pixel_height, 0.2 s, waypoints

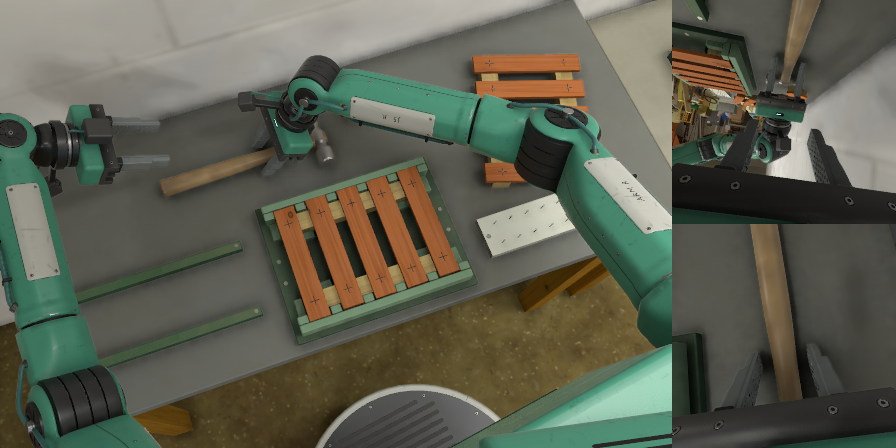R -127 1044 509, -47 87 -17, -34 0 94, 48. L -277 890 456, 81 51 28, -33 1 94, 52. Base. Camera 1060, 0 94 34, 100 0 0

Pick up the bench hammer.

R263155016500500500460 L154142170 B500500500
